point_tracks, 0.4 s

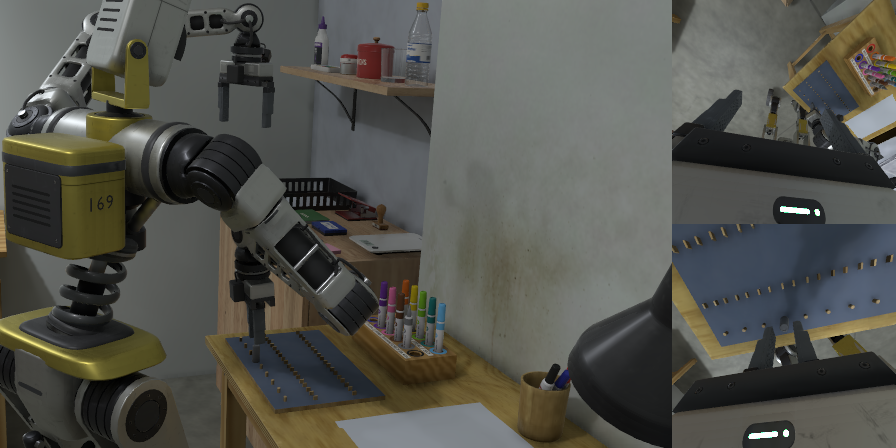R -153 213 1592, 2 96 26, 37 24 -90, 26. L -195 -225 1760, -6 97 23, 81 18 -55, 110. Base. Camera 1400, 6 -97 -23
0: (252.8, 274.5, 1.560)
1: (252.5, 329.1, 1.612)
2: (259.3, 337.6, 1.571)
10: (245.6, 60.8, 1.732)
11: (267.2, 121.3, 1.724)
12: (221.5, 114.7, 1.796)
base: (0.000, 0.000, 0.000)

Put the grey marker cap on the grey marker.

0: (252.4, 286.3, 1.566)
1: (252.1, 340.3, 1.618)
2: (258.9, 349.1, 1.576)
10: (245.7, 60.7, 1.732)
11: (267.3, 121.2, 1.723)
12: (221.5, 114.6, 1.795)
